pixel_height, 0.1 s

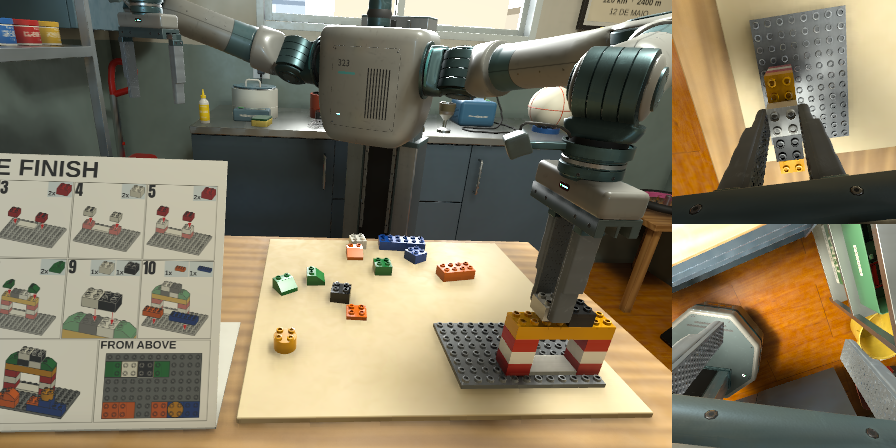R -402 128 991, 0 100 0, -90 0 44, 128. L 283 282 443, 0 100 0, -7 0 100, 31. Base. Camera 399, 2 39 92, 100 -5 0

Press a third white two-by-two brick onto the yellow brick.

R155094271 L550302116500501500488 B500500500
